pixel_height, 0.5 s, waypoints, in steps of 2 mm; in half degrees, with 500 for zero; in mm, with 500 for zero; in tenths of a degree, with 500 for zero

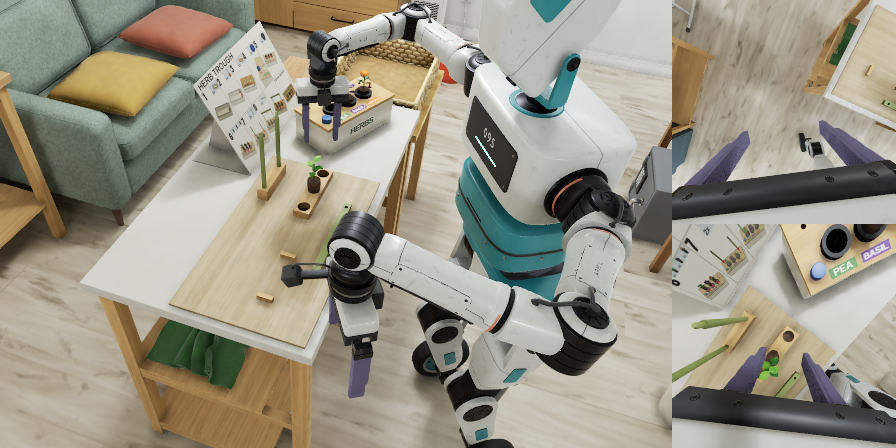R -5 902 1252, 0 100 0, 99 0 17, 66. L 47 786 506, 0 100 0, -22 0 98, 128. Base. Camera 1874, 3 70 71, 100 -4 0

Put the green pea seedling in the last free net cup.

R313152479499497500500 L345351544500500500500 B500500500
